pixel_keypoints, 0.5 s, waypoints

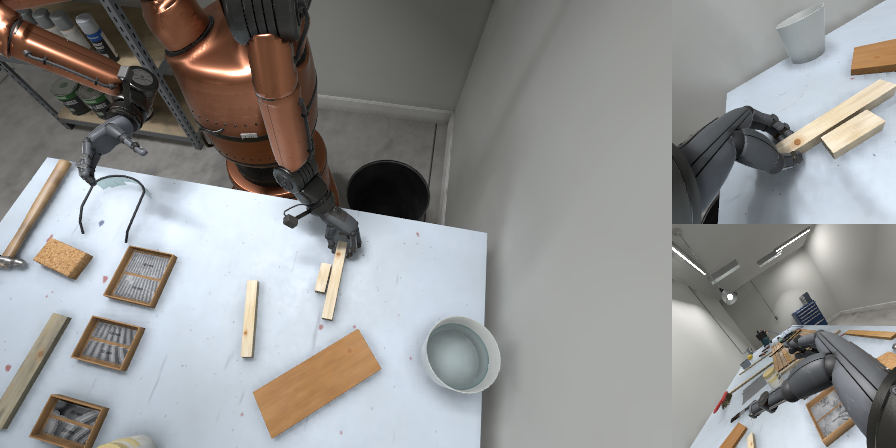R -403 -112 625, 58 72 -38, -81 48 -33, 81, tips 13 -10 103, 18 89 104, 3 90 105, -11 90 102. L 13 62 790, -4 77 63, -98 -16 14, 18, tips 12 -23 105, 20 -54 105, 5 -54 105, -8 -36 46. Camera 749, -5 -45 -89

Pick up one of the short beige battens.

R259347500 L507476502494536503514540501t500505500i500496500m500496500r500500500
